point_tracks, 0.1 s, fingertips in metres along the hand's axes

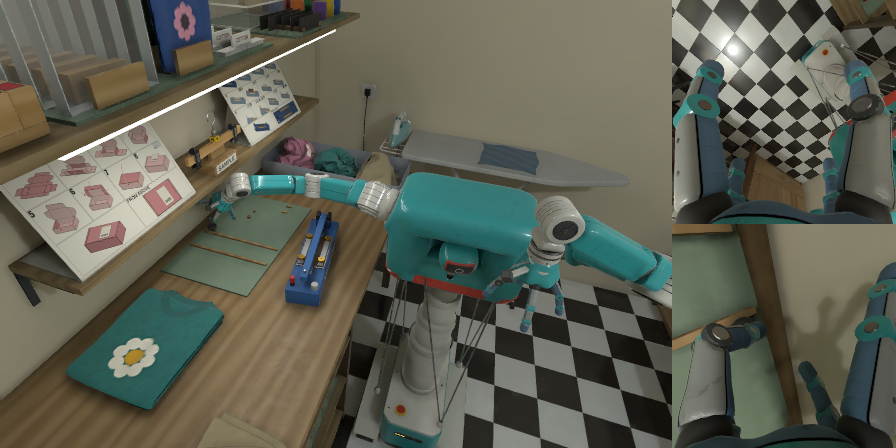R -482 -47 1506, -68 42 60, -10 -86 50, 47, tips 0 -30 123, 93 0 111, 0 30 123, -96 0 109. L 399 166 840, -4 82 58, -95 -21 24, 126, tips 0 73 123, 73 0 123, 0 -73 123, -73 0 123. Base. Camera 1773, 4 -81 -58
0: (225.6, 196.5, 1.435)
1: (208.9, 218.4, 1.489)
2: (210.0, 203.5, 1.523)
3 thumb: (0.000, -0.030, 0.123)
4 index: (0.093, 0.000, 0.111)
5 middle: (0.000, 0.030, 0.123)
6 ring: (-0.096, 0.000, 0.109)
10: (540.3, 257.8, 0.771)
11: (485.9, 292.0, 0.857)
12: (558.2, 309.5, 0.823)
13 thumb: (0.000, 0.073, 0.123)
14 index: (0.073, 0.000, 0.123)
15 middle: (0.000, -0.073, 0.123)
16 ring: (-0.073, 0.000, 0.123)
base: (0.000, 0.000, 0.000)

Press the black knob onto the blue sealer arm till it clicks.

0: (225.6, 196.7, 1.435)
1: (209.0, 218.6, 1.490)
2: (210.0, 203.7, 1.524)
3 thumb: (0.000, -0.031, 0.123)
4 index: (0.097, 0.000, 0.108)
5 middle: (0.000, 0.031, 0.123)
10: (540.3, 257.7, 0.771)
11: (485.9, 292.0, 0.858)
12: (558.2, 309.5, 0.823)
